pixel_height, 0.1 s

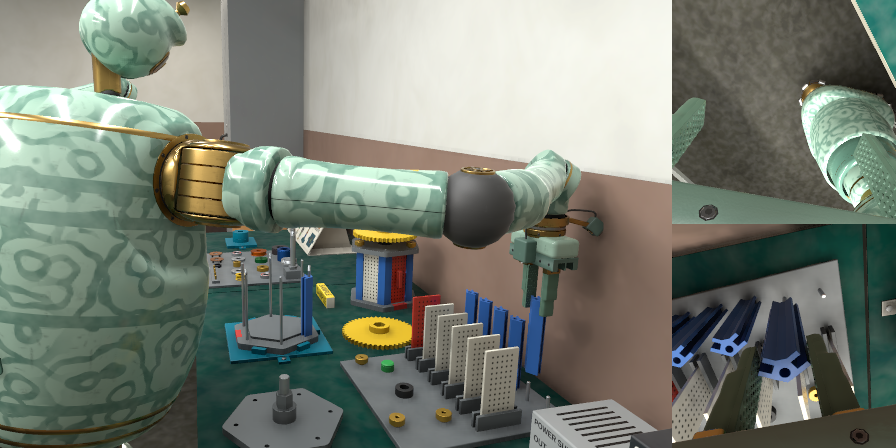R 338 302 839, 0 100 0, 29 0 -96, 34. L -514 164 1279, -1 100 0, 83 1 -55, 110. Base. Camera 487, 0 20 98, 100 -1 0

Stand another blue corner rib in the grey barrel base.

R538276231499499500496 L121180323 B500500500
